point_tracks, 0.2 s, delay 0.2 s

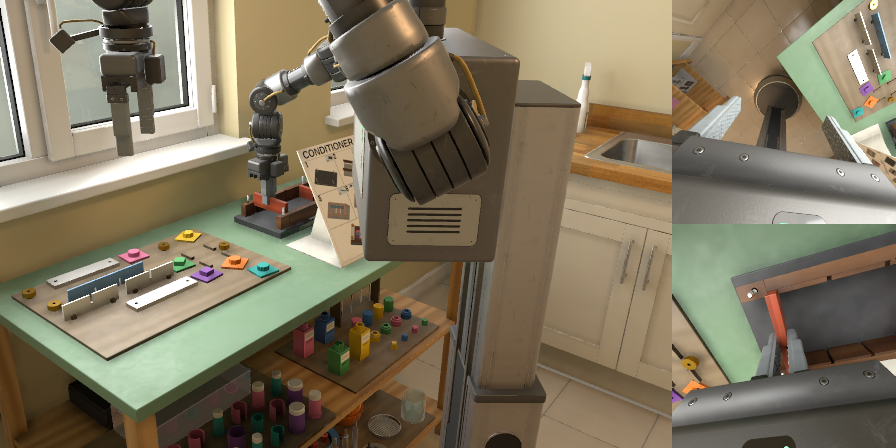R -184 -68 1756, -2 92 39, 63 -29 72, 11. L -286 -127 917, -2 92 38, -2 -38 92, 110. Base. Camera 693, 2 -92 -38
0: (267.2, 156.3, 1.709)
1: (264.0, 199.8, 1.745)
2: (272.0, 196.8, 1.767)
10: (127.2, 48.7, 0.871)
11: (147.1, 123.7, 0.977)
12: (123.0, 147.0, 0.857)
base: (0.000, 0.000, 0.000)

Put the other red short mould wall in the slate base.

0: (267.3, 164.2, 1.718)
1: (265.6, 206.7, 1.757)
2: (270.7, 204.8, 1.772)
10: (127.1, 48.7, 0.871)
11: (147.0, 123.8, 0.977)
12: (122.9, 147.1, 0.857)
